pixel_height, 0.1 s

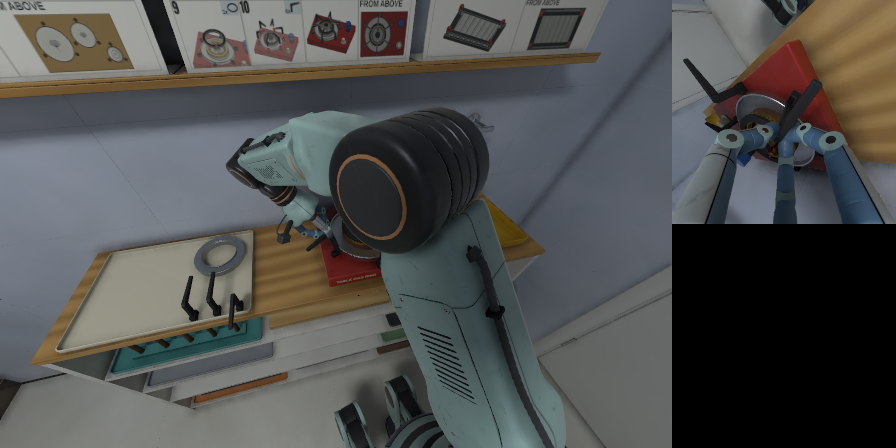R -27 447 419, 55 84 6, -57 32 76, 3, tips 0 -14 147, 7 4 144, -4 5 144. Base. Head -23 45. Camera 584, 0 71 71, 100 0 0

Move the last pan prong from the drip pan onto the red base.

R326233134500500500498t500518490i485491489m514489489 B500500500 E501500
